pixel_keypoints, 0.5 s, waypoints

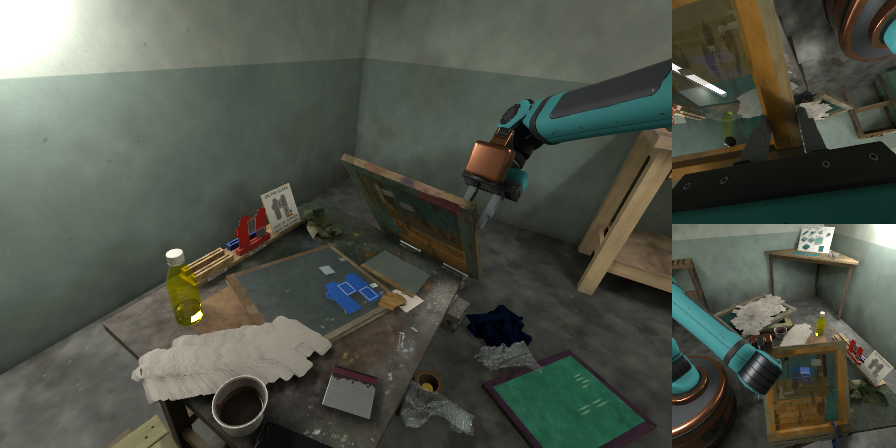R 271 -10 655, -53 85 -4, 70 40 -59, 34. Camera 569, 6 -85 -52

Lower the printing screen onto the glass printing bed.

R624490423591564483610580493
